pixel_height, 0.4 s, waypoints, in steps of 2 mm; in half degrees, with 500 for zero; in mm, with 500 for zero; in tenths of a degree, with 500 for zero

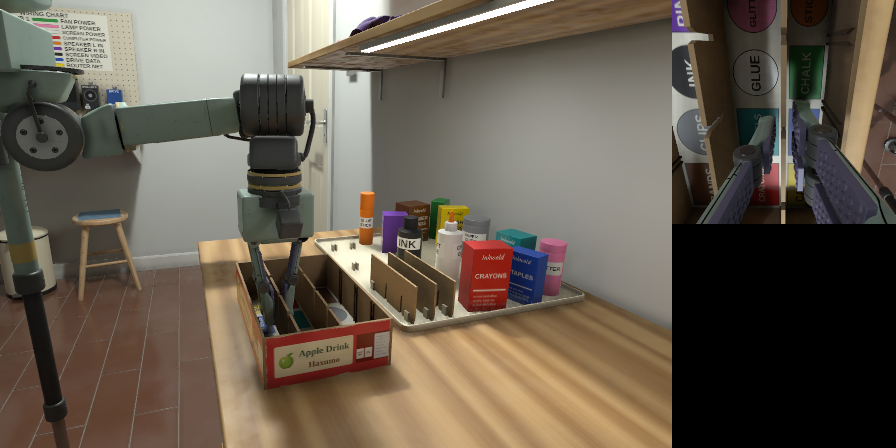R -72 243 500, 0 100 0, -94 0 -33, 13. Base. Camera 1082, 0 26 97, 100 -2 0

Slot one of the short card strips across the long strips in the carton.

R293261447500499500500 B500500500
